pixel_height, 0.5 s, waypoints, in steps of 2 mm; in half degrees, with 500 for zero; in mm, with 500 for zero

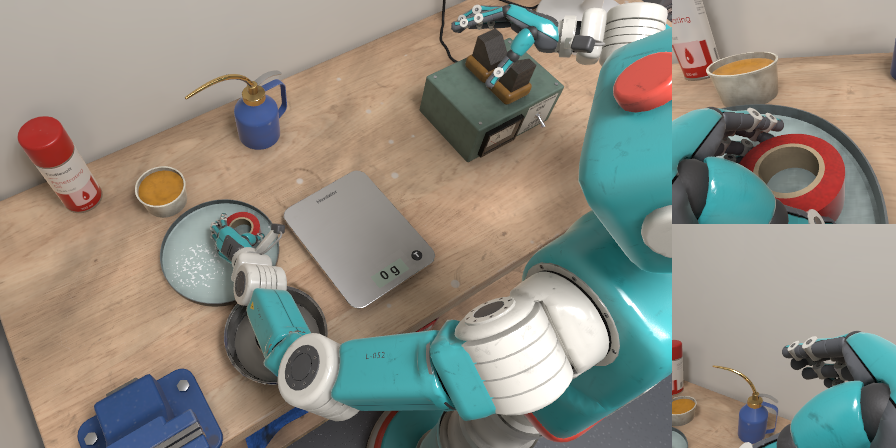R 170 452 499, -79 57 -23, -49 -35 80, 63, tips 10 -8 81, 14 69 82, 3 70 83, -8 70 80, -19 69 68. L -134 801 463, 19 67 72, 92 13 -37, 58, tips 7 -2 83, 14 -71 81, 2 -69 81, -10 -67 79, -18 -66 69. Camera 1702, 2 86 51, 100 -2 0

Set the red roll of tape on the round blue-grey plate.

R474052625500500500500 L236222465500479500484t497492500i500501501m501505501r501505501l500500500
